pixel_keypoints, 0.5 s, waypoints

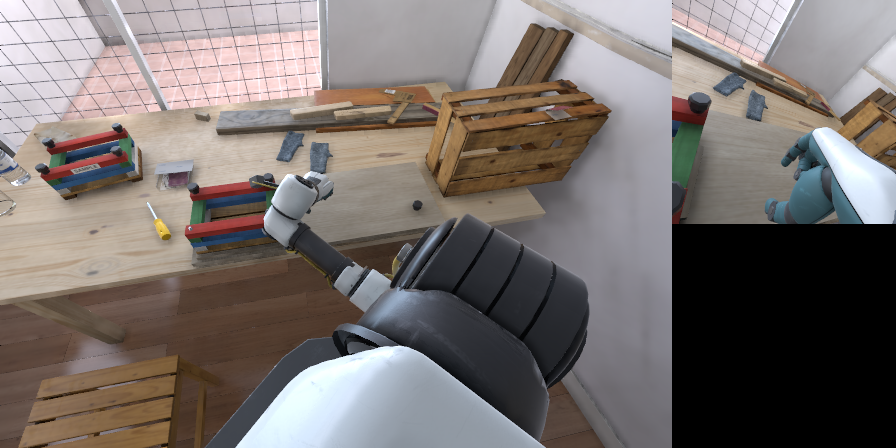R -66 -64 815, -2 44 90, 33 -85 42, 28, tips 15 17 124, 15 77 125, 6 43 74, -10 40 66, -21 39 59. Base. Head -51 54. Camera 793, 0 -59 -81

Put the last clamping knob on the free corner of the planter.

R549423579538469572545446571t500500500i500500500m500500500r500500500l501500500 B500500500
